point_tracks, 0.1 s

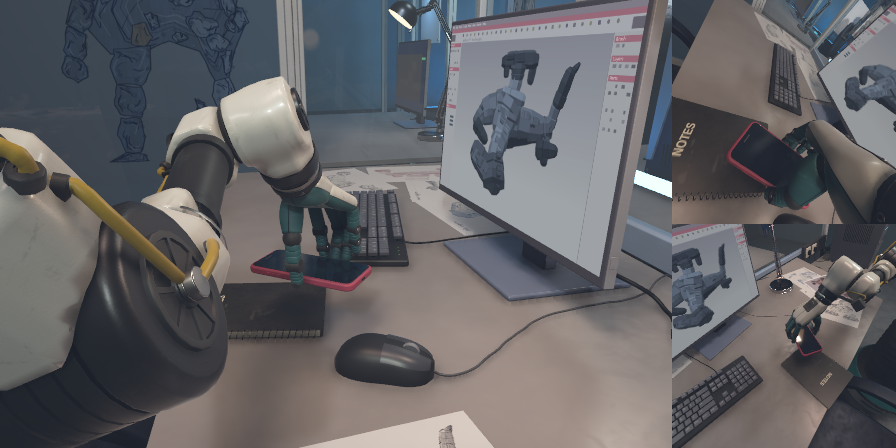R -30 52 675, 4 95 31, 42 -29 86, 69, tips 16 8 125, 20 92 128, 4 91 125, -13 91 121, -27 91 109. Camera 342, -3 -95 -30
0: (306.9, 171.6, 0.638)
1: (294.9, 276.9, 0.637)
2: (326.8, 251.8, 0.713)
3: (0.016, 0.008, 0.125)
4: (0.020, 0.092, 0.128)
5: (0.004, 0.091, 0.125)
6: (-0.013, 0.091, 0.121)
7: (-0.027, 0.091, 0.109)

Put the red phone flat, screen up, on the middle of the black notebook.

0: (268.1, 174.7, 0.658)
1: (264.8, 275.0, 0.662)
2: (282.4, 253.5, 0.730)
3: (0.013, 0.035, 0.121)
4: (0.020, 0.084, 0.128)
5: (0.004, 0.077, 0.124)
6: (-0.012, 0.084, 0.122)
7: (-0.027, 0.092, 0.109)
